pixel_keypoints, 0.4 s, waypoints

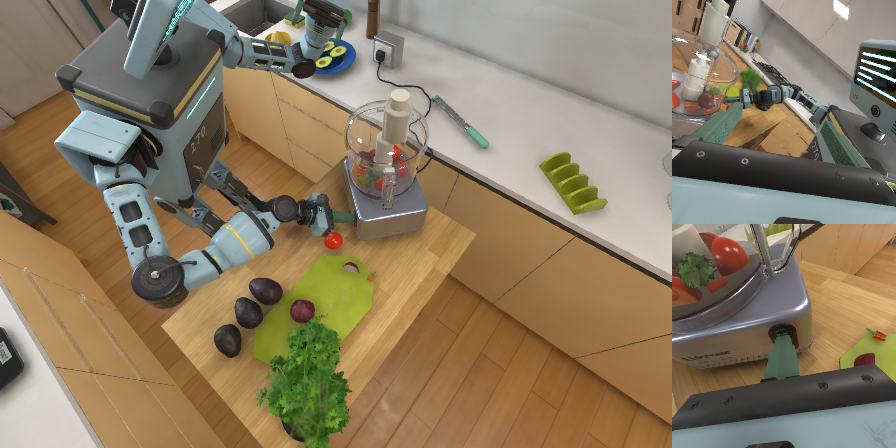R 38 -17 922, 86 9 51, 21 84 -51, 0. L -53 -521 863, -22 89 -40, -92 -33 -21, 110. Base. Camera 1773, -5 -51 -86

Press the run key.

R477483501512484503515496498 L491168501458193501503226501 B500500500
